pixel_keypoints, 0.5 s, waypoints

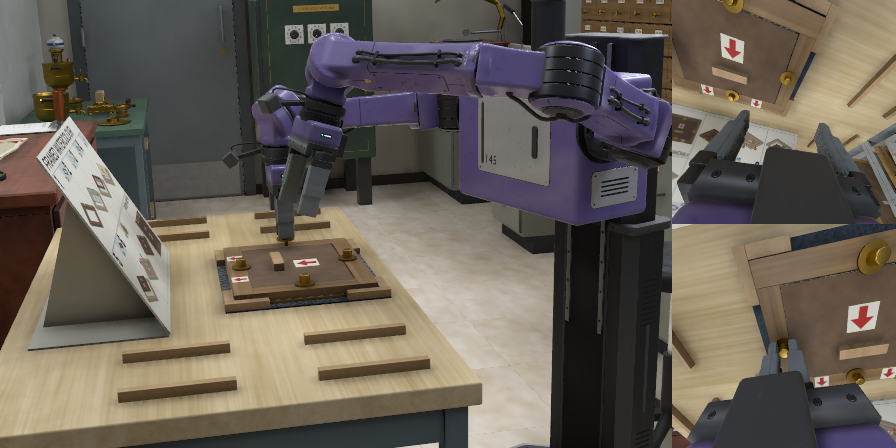R -90 10 1621, 4 97 25, 19 24 -95, 14. L -57 -35 1375, -26 96 14, 31 22 -92, 94. Camera 463, -4 -97 -25

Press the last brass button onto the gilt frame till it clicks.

R446428504449524500451529508 L482349500
